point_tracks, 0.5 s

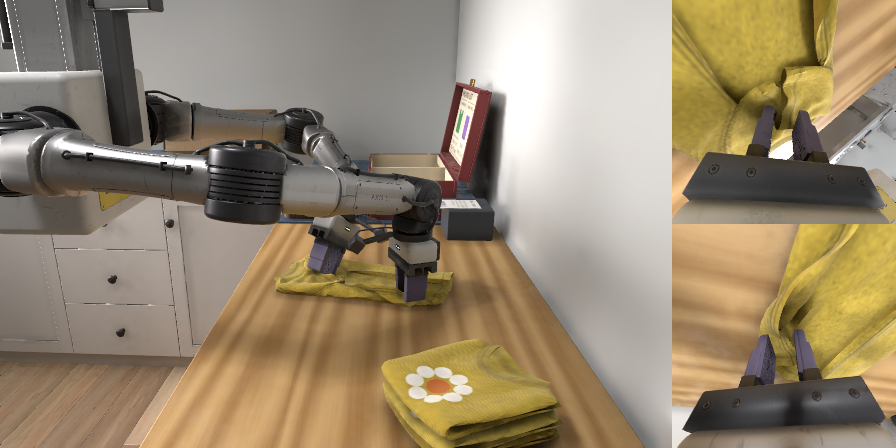R 135 120 948, 1 95 31, -29 -29 91, 26. L -27 85 1044, -35 93 -12, -57 -31 -76, 26. Base. Camera 427, -1 -95 -31
0: (411.7, 226.3, 0.911)
1: (415.0, 294.4, 0.927)
2: (404.4, 284.1, 0.969)
10: (342.2, 209.9, 1.058)
11: (314.5, 262.6, 1.026)
12: (328.0, 268.3, 1.061)
base: (0.000, 0.000, 0.000)

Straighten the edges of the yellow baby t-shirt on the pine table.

0: (411.6, 226.7, 0.912)
1: (415.0, 294.7, 0.927)
2: (404.4, 284.4, 0.970)
10: (336.4, 208.4, 1.043)
11: (313.3, 265.2, 1.025)
12: (327.9, 267.7, 1.060)
